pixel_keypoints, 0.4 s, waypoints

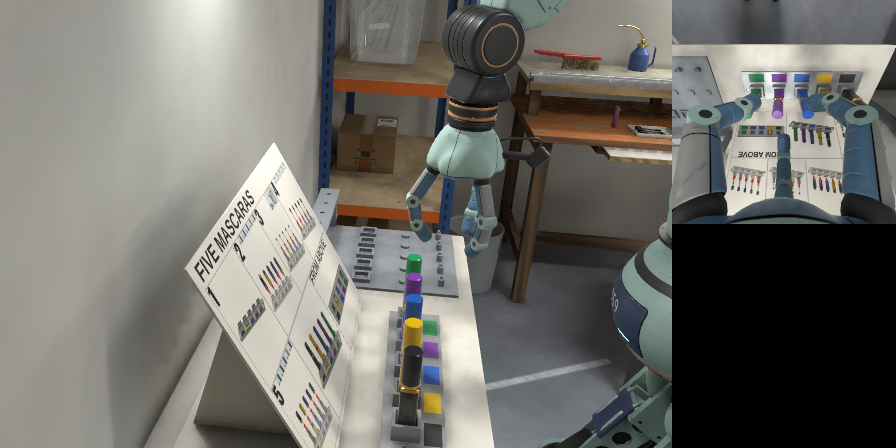R 158 14 871, -5 91 41, -59 30 -75, 60, tips 0 -38 147, 33 19 146, -33 19 146. Base. Camera 559, 4 -91 -41

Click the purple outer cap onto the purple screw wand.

R659362473659481477631511471t500500500i500500500m500500500 B500500500
